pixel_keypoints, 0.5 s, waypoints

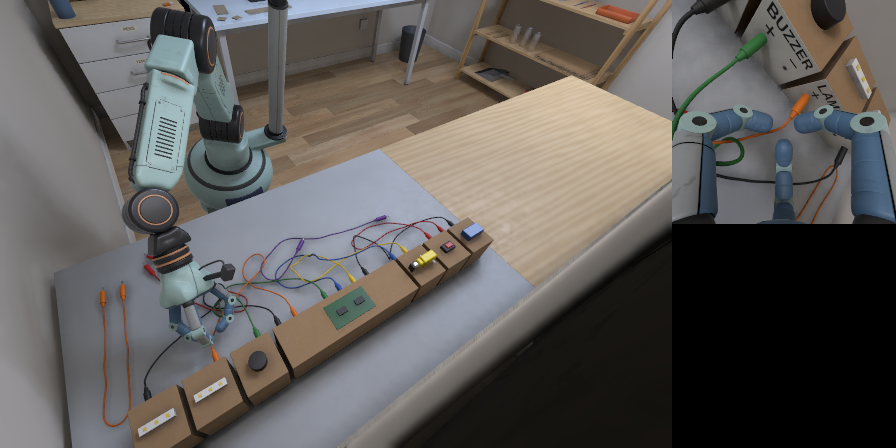R -229 211 565, 32 92 21, -61 38 -69, 24, tips 0 -21 132, 17 10 132, -18 10 132. Base. Camera 636, 6 -63 -78

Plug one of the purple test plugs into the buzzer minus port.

R376493513408560569401578570t500501500i500500500m500500500 B500500500
